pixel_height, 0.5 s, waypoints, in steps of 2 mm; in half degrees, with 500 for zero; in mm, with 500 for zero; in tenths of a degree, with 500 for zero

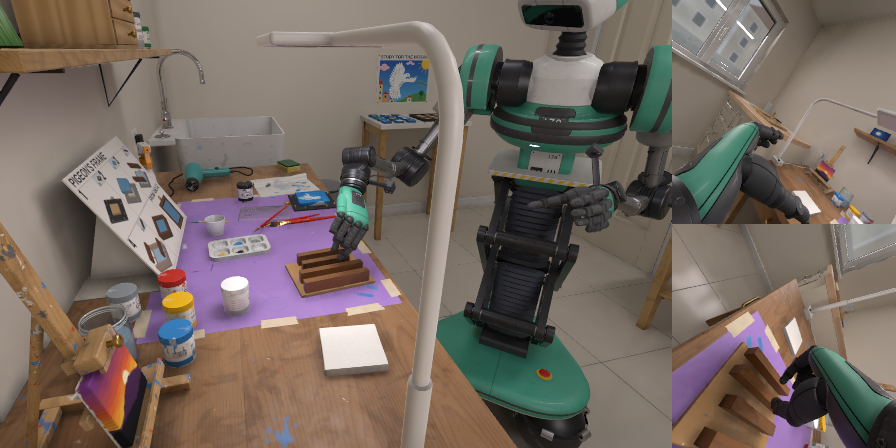R 9 403 763, -47 87 -16, 33 0 -95, 11, tips 15 28 124, 15 65 125, 6 43 75, -10 40 66, -22 39 59. L 405 261 676, -98 12 -18, -13 35 93, 96, tips 15 12 123, 21 -106 124, 4 -106 125, -13 -107 122, -28 -104 102. Base. Camera 1223, 0 41 91, 100 -1 0

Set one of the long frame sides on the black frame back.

R333264393500495500499t500500500i500500500m500500499r500500500l500500500 L553205481 B500500500
